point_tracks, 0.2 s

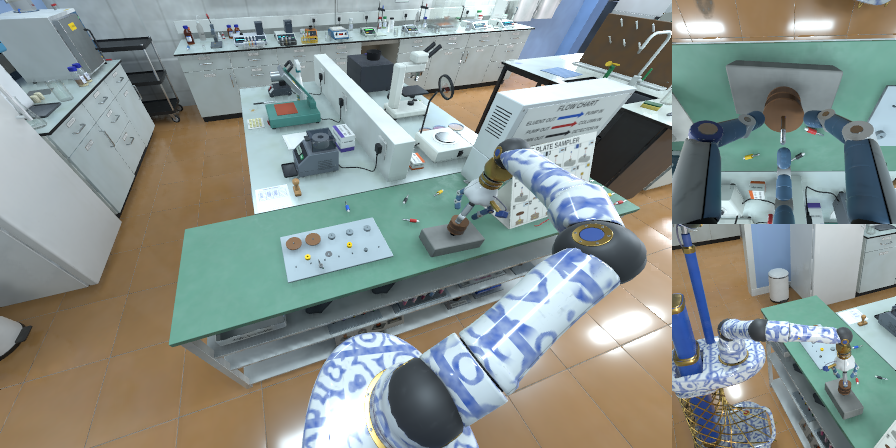R 425 -33 813, -3 56 83, -97 -22 11, 52, tips 0 -33 146, 29 17 146, -30 17 147. Base. Camera 732, 0 -67 -74
0: (482.5, 188.6, 0.713)
1: (474.4, 215.4, 0.809)
2: (452.2, 210.8, 0.816)
3: (0.000, -0.033, 0.146)
4: (0.029, 0.017, 0.146)
5: (-0.030, 0.017, 0.147)
base: (0.000, 0.000, 0.000)

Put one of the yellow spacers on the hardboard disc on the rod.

0: (482.4, 179.1, 0.687)
1: (472.3, 207.7, 0.783)
2: (452.9, 203.7, 0.790)
3: (0.000, -0.028, 0.146)
4: (0.025, 0.015, 0.146)
5: (-0.026, 0.015, 0.147)
